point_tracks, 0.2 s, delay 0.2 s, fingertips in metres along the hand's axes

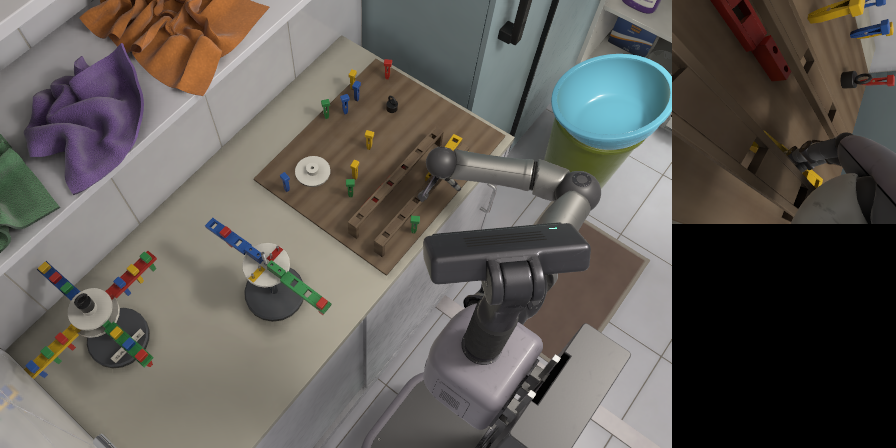R 279 -122 1699, 53 40 75, -41 -66 63, 81, tips 12 -11 103, 20 89 104, 5 90 106, -8 34 55. Base. Camera 2282, -4 -47 -88
0: (425.7, 151.4, 1.609)
1: (456.5, 186.7, 1.667)
2: (436.0, 162.2, 1.731)
3 thumb: (0.012, -0.011, 0.103)
4 index: (0.020, 0.089, 0.104)
5 middle: (0.005, 0.090, 0.106)
6 ring: (-0.008, 0.034, 0.055)
base: (0.000, 0.000, 0.000)

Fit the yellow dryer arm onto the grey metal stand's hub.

0: (440.1, 131.2, 1.638)
1: (470.1, 166.5, 1.695)
2: (449.5, 143.2, 1.759)
